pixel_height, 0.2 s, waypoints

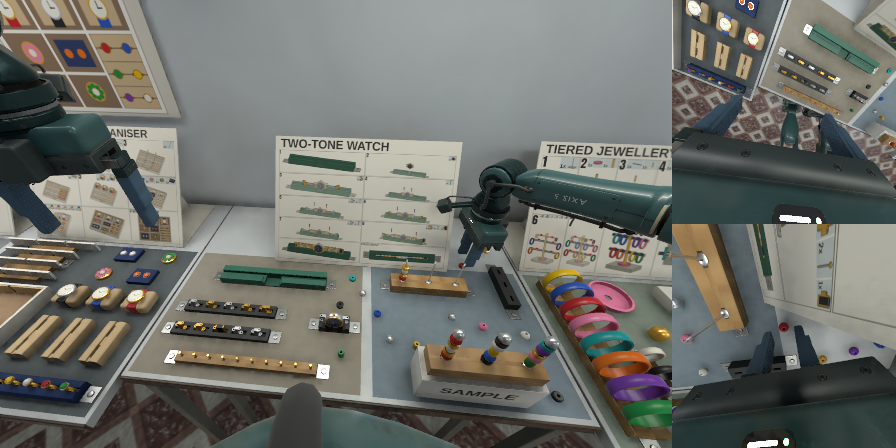R 309 452 424, 0 100 0, 1 0 100, 29. L -300 206 257, 0 100 1, 99 0 11, 110. Base. Camera 495, 0 64 77, 100 0 0

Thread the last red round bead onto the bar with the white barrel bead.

R463260023500500500500 L098218289 B500500500
